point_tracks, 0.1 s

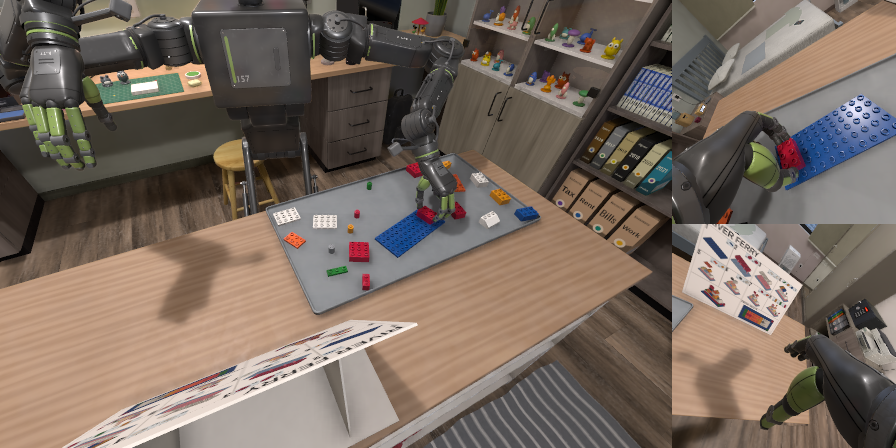R -400 -139 518, -1 70 71, 17 70 -69, 96, tips 15 -12 123, 21 106 124, 4 106 125, -13 107 122, -28 104 102. L 247 -35 817, -5 75 66, -65 -53 55, 42, tips 15 -19 124, 24 -75 125, 6 -75 125, -10 -43 56, -22 -42 51. Base. Camera 1390, 1 -70 -71
0: (52.2, 64.5, 0.432)
1: (109.4, 124.1, 0.558)
2: (84.2, 159.8, 0.478)
3: (0.015, -0.012, 0.123)
4: (0.021, 0.106, 0.124)
5: (0.004, 0.106, 0.125)
6: (-0.013, 0.107, 0.122)
7: (-0.028, 0.104, 0.102)
10: (440.6, 171.1, 0.738)
11: (418.7, 204.1, 0.834)
12: (437.5, 215.8, 0.800)
13: (0.015, -0.019, 0.124)
14: (0.024, -0.075, 0.125)
15: (0.006, -0.075, 0.125)
16: (-0.010, -0.043, 0.056)
17: (-0.022, -0.042, 0.051)
base: (0.000, 0.000, 0.000)

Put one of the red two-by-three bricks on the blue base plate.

0: (52.4, 64.3, 0.432)
1: (109.5, 124.0, 0.558)
2: (84.3, 159.7, 0.478)
10: (440.1, 172.7, 0.742)
11: (420.4, 206.7, 0.834)
12: (434.7, 215.6, 0.808)
13: (0.018, -0.052, 0.114)
14: (0.022, -0.058, 0.121)
15: (0.006, -0.059, 0.120)
16: (-0.010, -0.044, 0.055)
